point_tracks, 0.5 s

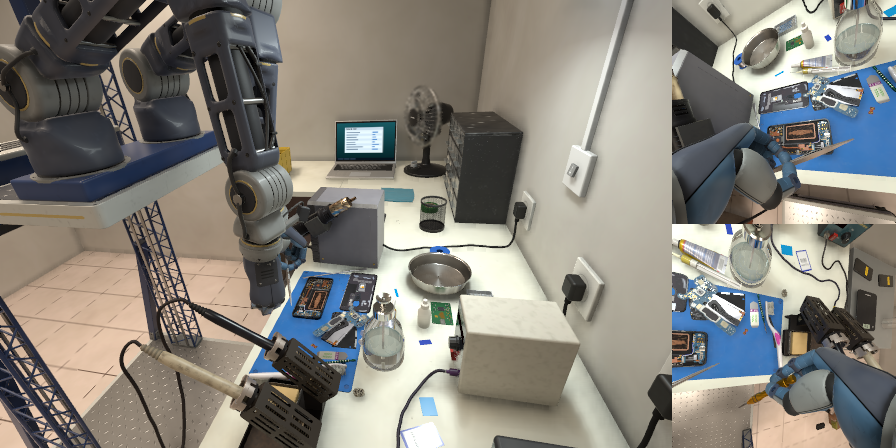R -129 132 579, -36 48 80, 34 87 -36, 0, tips 20 36 102, 20 49 106, 4 41 103, -9 32 50. L -111 104 736, -23 95 19, -83 -9 -55, 0, tips 15 -31 90, 16 -42 92, 6 -37 57, -8 -35 50. Camera 516, -6 -89 -45
0: (277.8, 273.2, 0.484)
1: (261.4, 291.6, 0.583)
2: (264.3, 302.2, 0.576)
3: (0.020, 0.036, 0.102)
4: (0.020, 0.049, 0.106)
5: (0.004, 0.041, 0.103)
6: (-0.009, 0.032, 0.050)
10: (297.3, 218.5, 0.712)
11: (282.1, 268.9, 0.730)
12: (290.2, 269.0, 0.741)
13: (0.015, -0.031, 0.090)
14: (0.016, -0.042, 0.092)
15: (0.006, -0.037, 0.057)
16: (-0.008, -0.035, 0.050)

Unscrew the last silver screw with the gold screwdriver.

0: (269.6, 308.6, 0.509)
1: (253.7, 301.5, 0.617)
2: (254.0, 312.4, 0.613)
3: (0.016, 0.041, 0.100)
4: (0.019, 0.041, 0.103)
5: (0.005, 0.041, 0.103)
10: (303.2, 221.0, 0.672)
11: (301.5, 264.9, 0.739)
12: (310.2, 264.1, 0.741)
13: (0.016, -0.036, 0.088)
14: (0.017, -0.039, 0.090)
15: (0.005, -0.037, 0.054)
16: (-0.008, -0.036, 0.048)
